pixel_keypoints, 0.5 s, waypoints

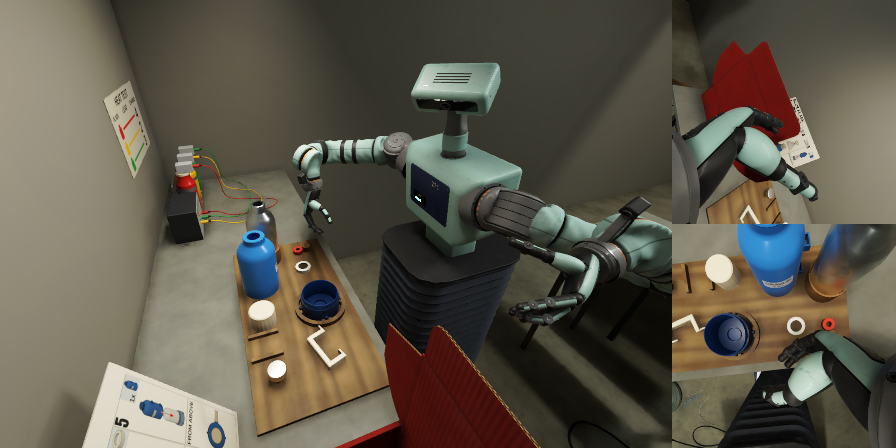R -36 5 924, 62 77 -13, -56 55 62, 41, tips 13 13 104, 18 67 106, 3 68 105. L 250 69 415, -98 -18 12, 22 -83 51, 81, tips 13 10 103, 18 -89 104, 3 -89 105. Base. Camera 707, 1 -84 -54

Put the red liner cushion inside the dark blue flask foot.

R463466536482518576471515593t500497500i500501500m500501500 L774601500677527500684627500t500500500i500500500m500500500 B500500500
